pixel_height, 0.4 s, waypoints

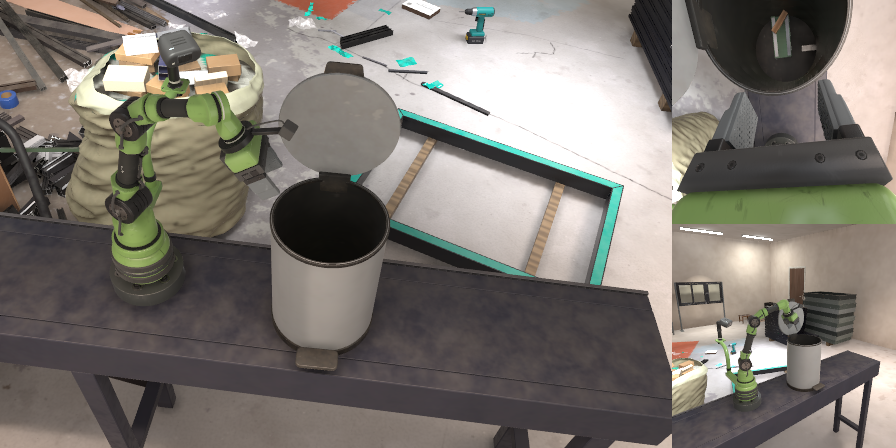R -74 776 820, 51 86 -1, 0 -1 -100, 65. Camera 1240, 5 74 67, 100 -7 0

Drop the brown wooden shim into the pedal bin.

R260172476501500500500
